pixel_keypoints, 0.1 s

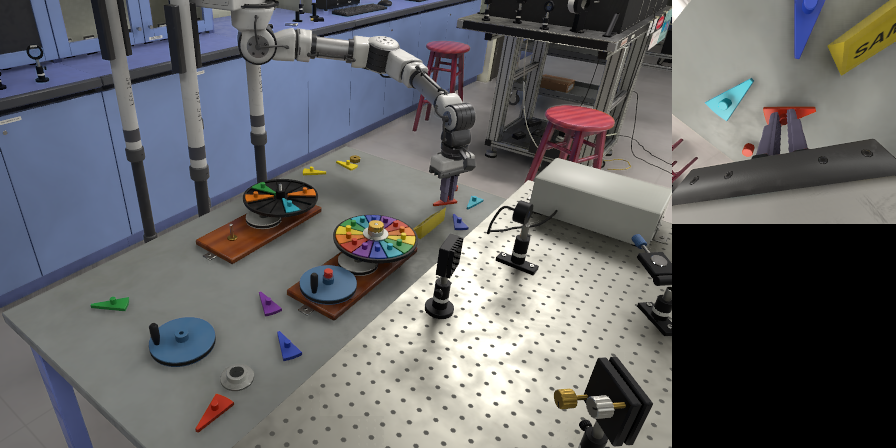R 302 -76 1432, -2 85 52, -87 24 -43, 10. Base. Camera 693, 2 -85 -52

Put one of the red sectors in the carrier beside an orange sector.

R615393498612453497606456499 B500500500
